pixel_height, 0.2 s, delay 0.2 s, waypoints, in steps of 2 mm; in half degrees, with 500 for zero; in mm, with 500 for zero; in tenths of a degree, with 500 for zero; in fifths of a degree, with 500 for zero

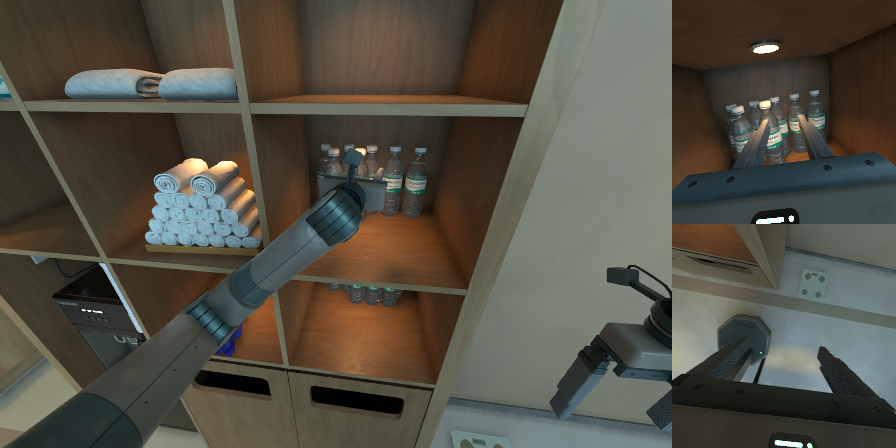R 413 434 197, 0 100 0, 99 0 -10, 128. L 78 191 609, 31 1 95, 95 0 -31, 53. Base. Head 6 29. Camera 1638, 0 48 88, 100 0 0

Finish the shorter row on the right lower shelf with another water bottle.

R609411602500500500500 L357160728501490500500 B500500500
